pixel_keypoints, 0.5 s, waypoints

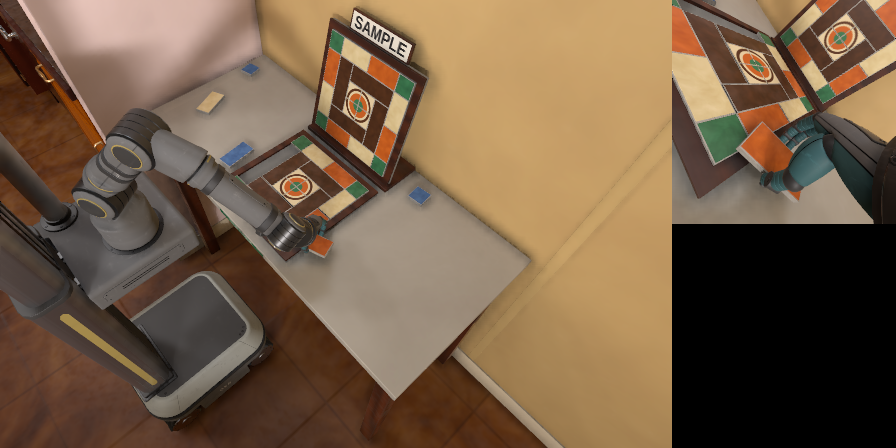R -59 41 1076, 1 57 82, 48 -72 50, 43, tips 13 10 105, 18 66 105, 3 66 105. Base. Camera 960, 1 -56 -83

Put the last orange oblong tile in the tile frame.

R454402579460459573459439568t500511499i500493499m500496499 B500500500
